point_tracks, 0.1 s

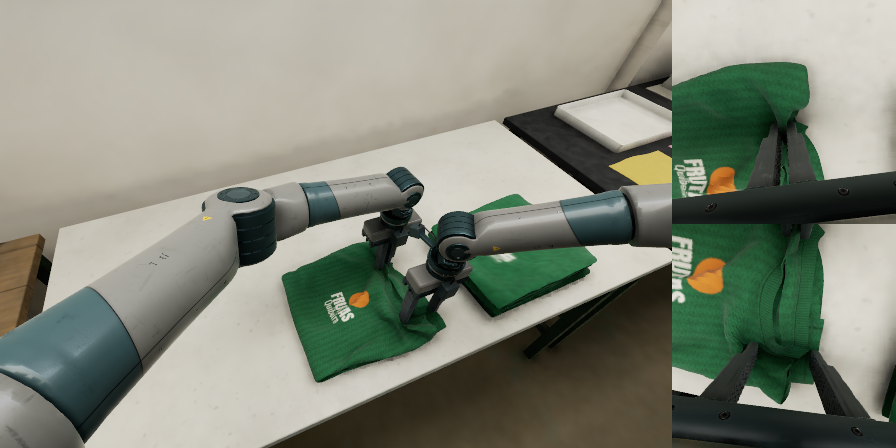R 192 201 764, -8 69 72, 91 -23 33, 71. L 122 103 864, -5 68 73, 92 -26 30, 9. Base. Head 0 48. Camera 738, 0 -67 -75
0: (433.6, 280.3, 0.678)
1: (401.4, 316.3, 0.749)
2: (434.3, 303.6, 0.779)
10: (389.3, 232.2, 0.776)
11: (386.3, 260.6, 0.869)
12: (376.6, 263.9, 0.860)
base: (0.000, 0.000, 0.000)
head: (0.001, 0.838)

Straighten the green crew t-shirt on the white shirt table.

0: (435.6, 277.0, 0.677)
1: (403.2, 313.3, 0.747)
2: (436.0, 300.7, 0.778)
10: (389.3, 232.4, 0.777)
11: (385.6, 261.0, 0.868)
12: (377.3, 263.8, 0.861)
